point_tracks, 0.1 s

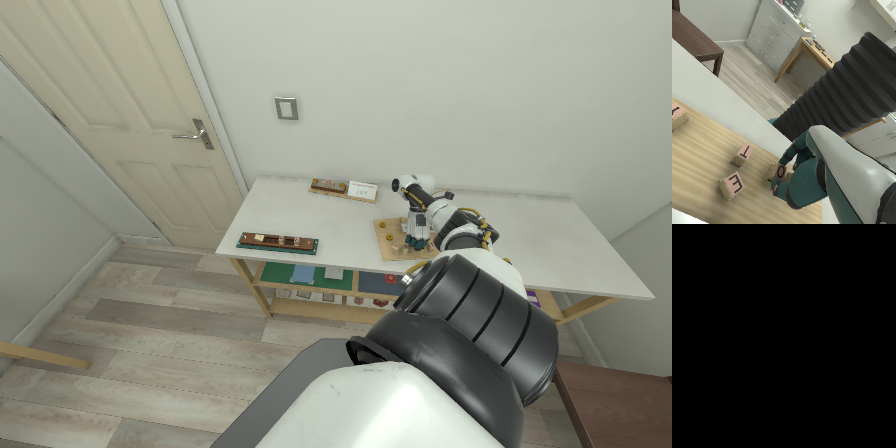R 297 77 833, -1 66 75, -2 75 -66, 9, tips 15 29 124, 16 62 125, 6 44 73, -10 40 65, -22 39 59. Base. Head -46 48. Camera 720, 0 -66 -75
0: (424.8, 222.5, 0.743)
1: (414.0, 240.6, 0.843)
2: (415.7, 247.0, 0.824)
3: (0.015, 0.029, 0.124)
4: (0.016, 0.062, 0.125)
5: (0.006, 0.044, 0.073)
6: (-0.010, 0.040, 0.065)
7: (-0.022, 0.039, 0.059)
base: (0.000, 0.000, 0.000)
head: (-0.799, 0.844)

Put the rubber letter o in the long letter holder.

0: (424.7, 214.4, 0.722)
1: (414.1, 234.5, 0.820)
2: (414.9, 238.9, 0.807)
3: (0.016, 0.040, 0.121)
4: (0.017, 0.054, 0.123)
5: (0.006, 0.043, 0.071)
6: (-0.010, 0.040, 0.063)
7: (-0.021, 0.039, 0.056)
head: (-0.797, 0.844)
